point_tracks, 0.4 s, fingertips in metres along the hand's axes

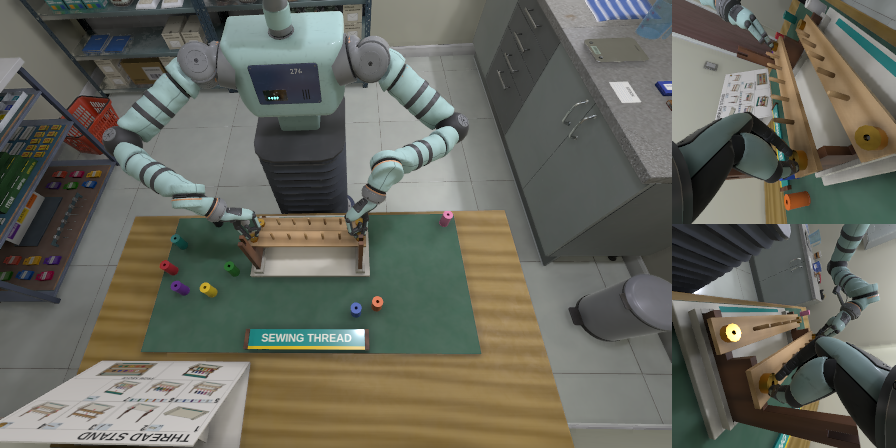R -241 32 875, 19 77 61, 95 -30 8, 2, tips 11 29 104, 13 50 105, 5 37 62. L 66 27 860, 19 78 60, 91 -36 19, 1, tips 11 -30 104, 13 -50 106, 6 -36 62. Base. Camera 913, -5 -48 -88
0: (235.0, 199.9, 0.802)
1: (247.6, 235.1, 0.874)
2: (255.0, 232.8, 0.876)
3 thumb: (0.011, 0.029, 0.104)
4 index: (0.013, 0.050, 0.105)
5 middle: (0.005, 0.037, 0.062)
10: (352.0, 197.2, 0.788)
11: (361.8, 231.1, 0.862)
12: (355.2, 233.8, 0.858)
13 thumb: (0.011, -0.030, 0.104)
14 index: (0.013, -0.050, 0.106)
15 middle: (0.006, -0.036, 0.062)
base: (0.000, 0.000, 0.000)

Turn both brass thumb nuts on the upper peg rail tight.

0: (251.0, 200.4, 0.804)
1: (249.6, 233.0, 0.882)
2: (255.4, 236.1, 0.875)
3 thumb: (0.014, 0.029, 0.104)
5 middle: (0.005, 0.036, 0.061)
10: (367.8, 198.9, 0.787)
11: (363.0, 234.8, 0.860)
12: (355.9, 232.7, 0.863)
13 thumb: (0.014, -0.028, 0.104)
14 index: (0.013, -0.050, 0.105)
